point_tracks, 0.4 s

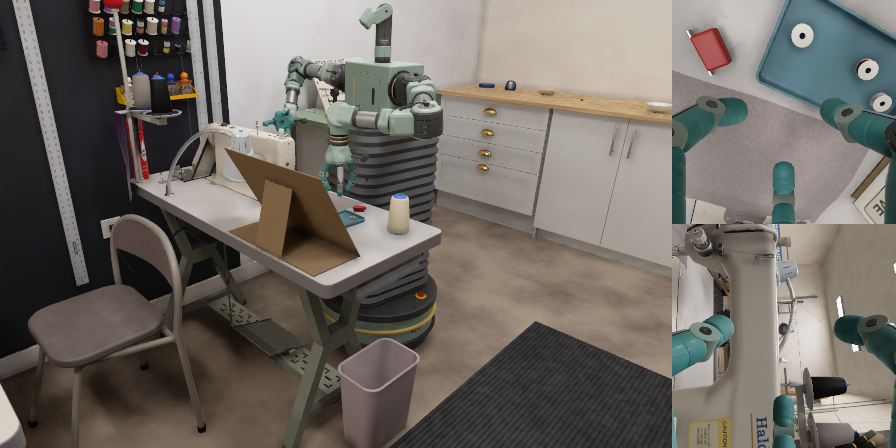R -236 -409 2020, -9 30 -95, -51 -83 -22, 80, tips 0 -48 147, 41 24 147, -42 24 147. L 9 -118 1635, -1 92 39, 9 39 -92, 59, tips 0 38 147, 33 -19 147, -32 -19 147. Base. Camera 1384, 1 -92 -39
0: (282.8, 119.9, 2.134)
1: (283.8, 133.6, 2.031)
2: (270.7, 112.3, 2.009)
3: (0.000, -0.048, 0.147)
4: (0.041, 0.024, 0.147)
5: (-0.042, 0.024, 0.147)
10: (338.1, 152.1, 1.588)
11: (338.9, 191.4, 1.598)
12: (336.7, 183.7, 1.671)
13: (0.000, 0.038, 0.147)
14: (0.033, -0.019, 0.147)
15: (-0.032, -0.019, 0.147)
base: (0.000, 0.000, 0.000)

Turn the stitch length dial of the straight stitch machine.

0: (282.8, 119.9, 2.134)
1: (283.9, 133.7, 2.031)
2: (270.7, 112.2, 2.009)
3: (0.000, -0.049, 0.147)
4: (0.042, 0.025, 0.147)
5: (-0.041, 0.024, 0.147)
10: (347.5, 150.7, 1.604)
11: (340.0, 188.8, 1.622)
12: (353.6, 182.8, 1.680)
